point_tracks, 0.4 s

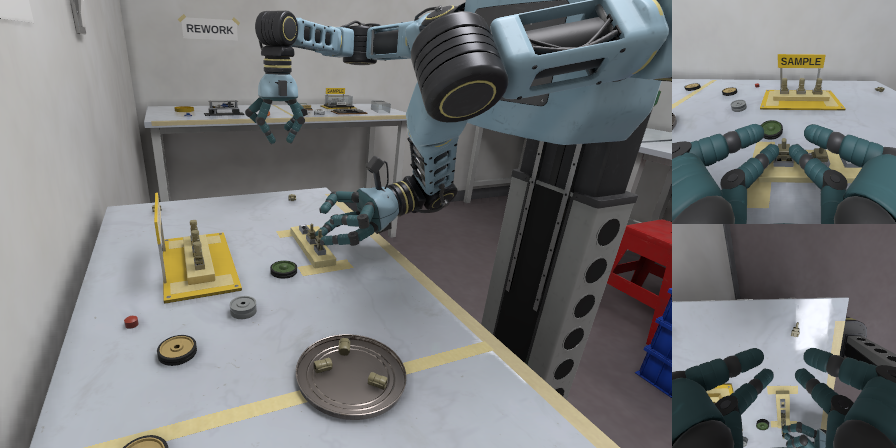R -130 -201 931, -4 92 39, 94 -11 34, 34, tips 19 -25 110, 19 25 110, -19 20 131, -19 -20 131. L -21 5 698, -91 34 -25, -37 -38 85, 34, tips 19 25 110, 19 -25 109, -19 -13 132, -19 13 132. Base. Camera 343, 4 -92 -40
0: (276.9, 79.0, 0.884)
1: (266.3, 135.2, 0.922)
2: (289.4, 134.4, 0.940)
3: (0.019, -0.025, 0.110)
4: (0.019, 0.025, 0.110)
5: (-0.019, 0.020, 0.131)
6: (-0.019, -0.020, 0.131)
10: (384.3, 203.1, 0.728)
11: (317.3, 220.2, 0.721)
12: (328.2, 232.3, 0.675)
13: (0.019, 0.025, 0.110)
14: (0.019, -0.025, 0.109)
15: (-0.019, -0.013, 0.132)
16: (-0.019, 0.013, 0.132)
base: (0.000, 0.000, 0.000)

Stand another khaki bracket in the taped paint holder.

5: (-0.019, 0.021, 0.131)
10: (384.0, 206.6, 0.731)
11: (317.3, 223.7, 0.724)
12: (328.1, 236.0, 0.679)
15: (-0.019, -0.004, 0.128)
16: (-0.019, 0.004, 0.128)
